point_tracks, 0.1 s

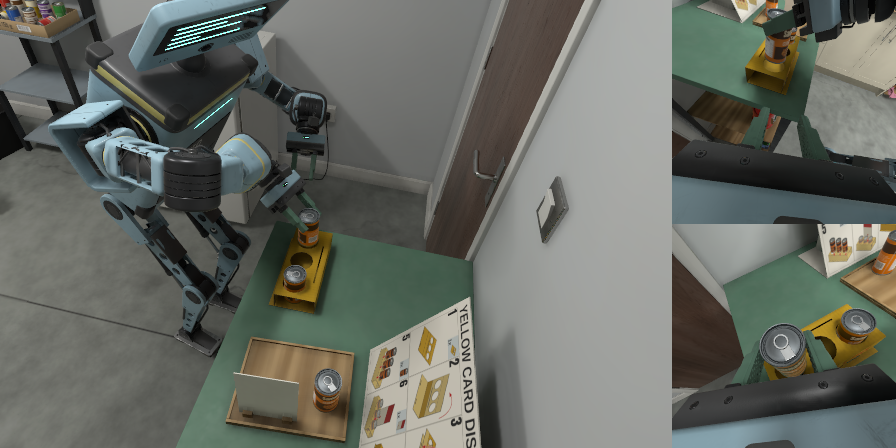R -66 -10 1073, 66 73 17, -50 59 -64, 53. L -97 -141 1231, -9 97 -21, -99 -10 -2, 40. Base. Camera 1723, 8 -70 -71
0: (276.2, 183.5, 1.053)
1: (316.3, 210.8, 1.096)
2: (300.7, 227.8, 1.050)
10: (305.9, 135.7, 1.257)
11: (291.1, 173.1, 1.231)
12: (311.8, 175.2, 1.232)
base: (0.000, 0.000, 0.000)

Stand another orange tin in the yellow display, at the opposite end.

0: (276.4, 183.6, 1.059)
1: (315.2, 211.9, 1.099)
2: (301.8, 226.5, 1.059)
10: (305.8, 135.6, 1.257)
11: (291.0, 173.1, 1.231)
12: (311.7, 175.2, 1.232)
